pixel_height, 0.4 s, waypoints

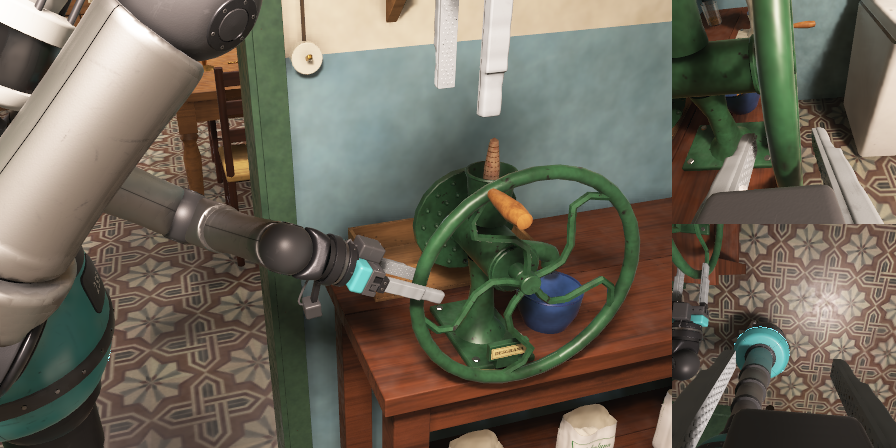R 108 159 559, 0 100 0, 25 0 -97, 80. L 113 517 792, 84 46 28, 31 2 -95, 46. Camera 743, -2 46 89, 100 3 0

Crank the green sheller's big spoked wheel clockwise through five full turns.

R465086584 L440345108501500481500
